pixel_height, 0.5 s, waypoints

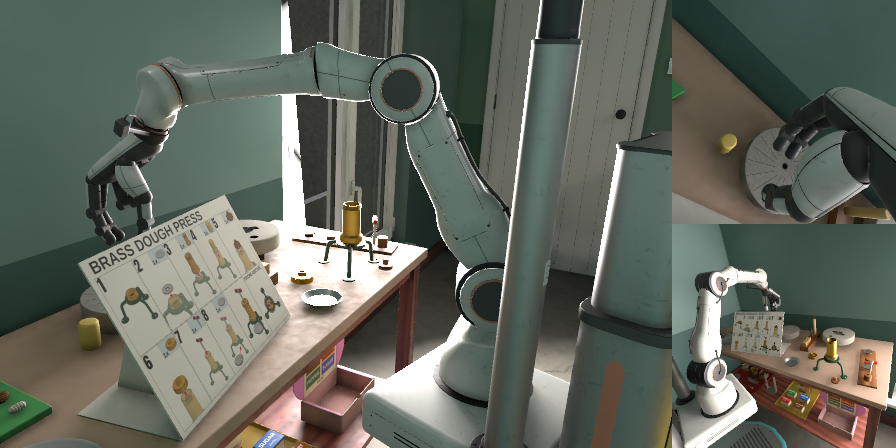R -391 330 973, 13 99 -3, -93 13 33, 48, tips 22 32 177, 33 101 178, 9 101 178, -14 57 94, -30 55 85. Base. Camera 548, 1 30 95, 100 -2 0

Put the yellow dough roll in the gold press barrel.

R086305086498479497501t500500500m500500500r500500500l500500500 B500500500
